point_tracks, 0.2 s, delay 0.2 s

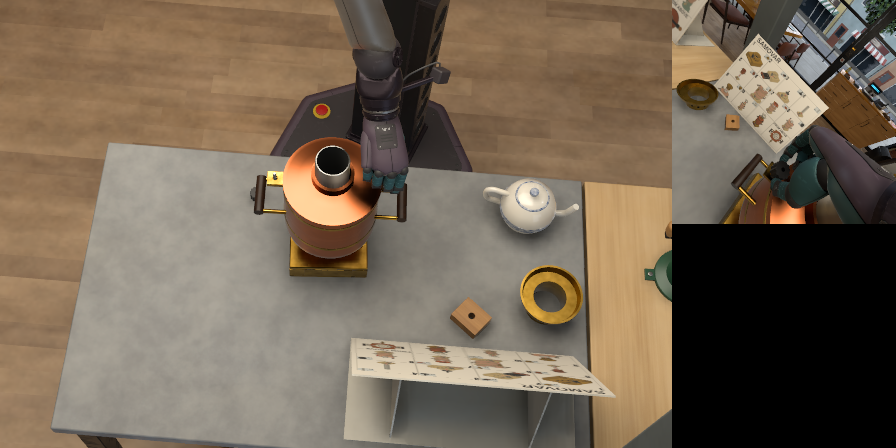R 93 -80 1711, -3 43 90, 16 89 -42, 12, tips 15 28 124, 16 67 125, 6 43 74, -10 40 66, -21 39 59. Base. Camera 2571, 3 -43 -90
0: (395.1, 141.7, 1.603)
1: (387.5, 168.5, 1.718)
2: (391.0, 184.7, 1.705)
3: (0.015, 0.028, 0.124)
4: (0.016, 0.067, 0.125)
5: (0.006, 0.043, 0.074)
6: (-0.010, 0.040, 0.066)
7: (-0.021, 0.039, 0.059)
base: (0.000, 0.000, 0.000)

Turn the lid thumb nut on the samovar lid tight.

0: (395.1, 142.7, 1.603)
1: (391.5, 172.8, 1.715)
2: (386.8, 182.0, 1.707)
3: (0.016, 0.041, 0.121)
4: (0.017, 0.056, 0.122)
5: (0.007, 0.043, 0.071)
6: (-0.010, 0.040, 0.063)
7: (-0.021, 0.039, 0.057)
